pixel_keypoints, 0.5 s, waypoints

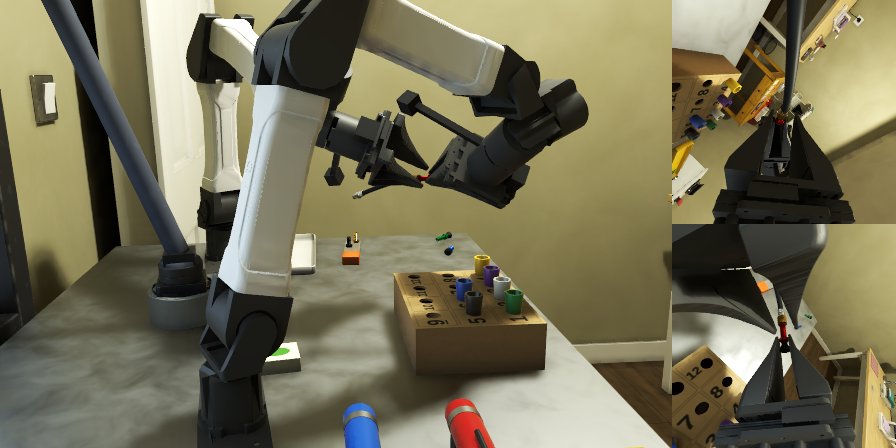R 141 -69 890, -20 29 93, 39 -85 35, 13. L 122 -73 911, 94 34 6, 32 -91 26, 27. Camera 340, -3 -97 -24

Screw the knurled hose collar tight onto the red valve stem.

R628376500593436502598417498 L538338557590422515569430496
